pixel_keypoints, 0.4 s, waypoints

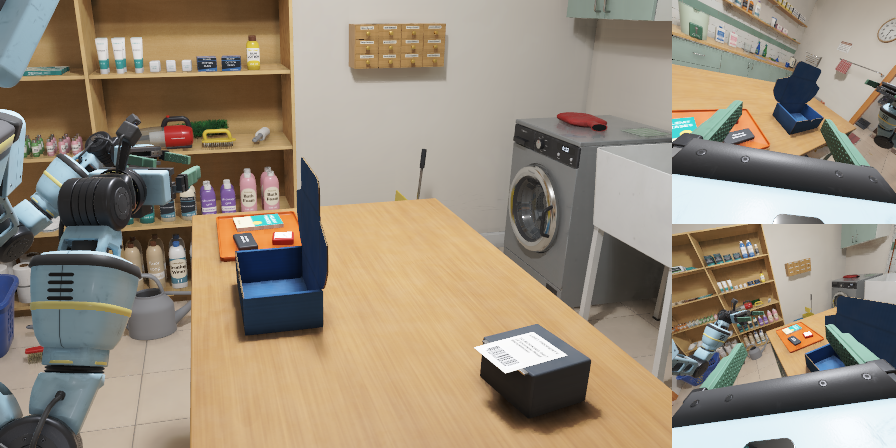R -286 -82 990, 12 -27 96, 99 2 -11, 110. L -397 -149 1453, 89 18 -41, -44 16 -89, 110. Base. Camera 573, 0 -94 -34

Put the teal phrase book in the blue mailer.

R291447500 L357409478376433474410440476 B500500500
